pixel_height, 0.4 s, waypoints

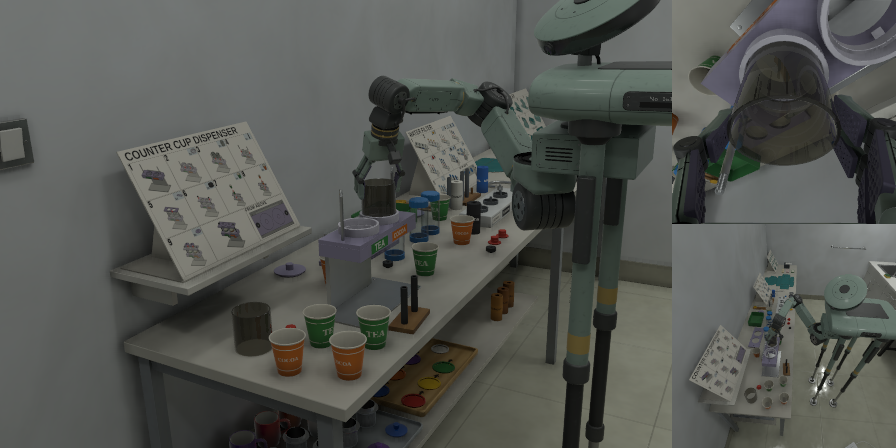R 85 402 1591, -10 94 32, -95 0 -30, 83. Base. Camera 682, -1 29 96, 100 4 0

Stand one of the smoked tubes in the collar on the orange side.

R377188278500500500513
